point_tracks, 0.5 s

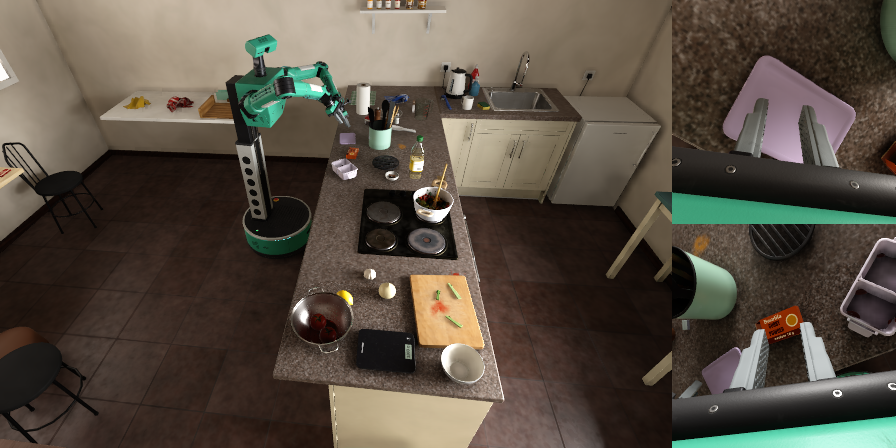R 36 -656 2292, 56 61 56, -37 79 -49, 30. L 87 -737 2711, 42 70 57, 33 47 -82, 30. Base. Camera 1305, -3 -76 -65
0: (329.9, 103.6, 2.224)
1: (342.2, 116.1, 2.304)
2: (339.3, 121.3, 2.279)
10: (340.0, 109.8, 2.643)
11: (347.9, 124.9, 2.691)
12: (345.6, 123.2, 2.732)
base: (0.000, 0.000, 0.000)

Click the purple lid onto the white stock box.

0: (334.9, 106.7, 2.307)
1: (345.2, 120.8, 2.384)
2: (340.1, 125.2, 2.367)
10: (341.9, 108.0, 2.648)
11: (348.8, 123.1, 2.707)
12: (344.4, 122.0, 2.742)
